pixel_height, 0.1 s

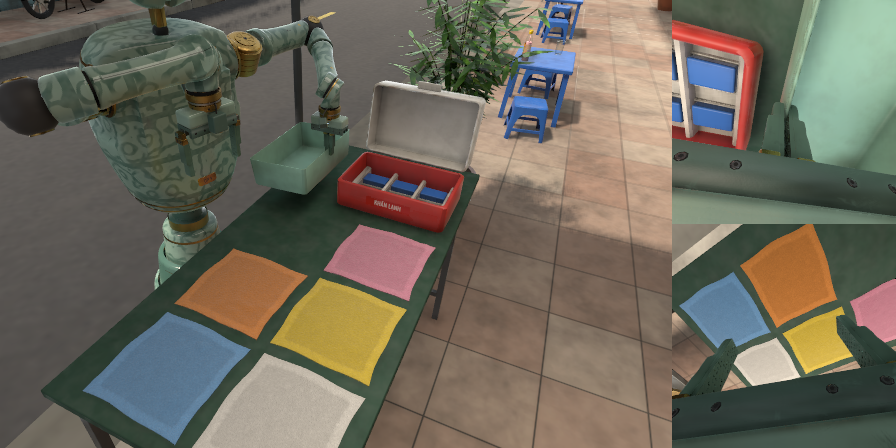R -252 462 864, 0 100 0, 65 0 76, 110. L -9 682 1351, 1 100 0, -90 1 44, 2. Base. Camera 854, 1 59 81, 100 -2 0

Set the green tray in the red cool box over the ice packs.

R213159392 L329145188500500500498 B500500500
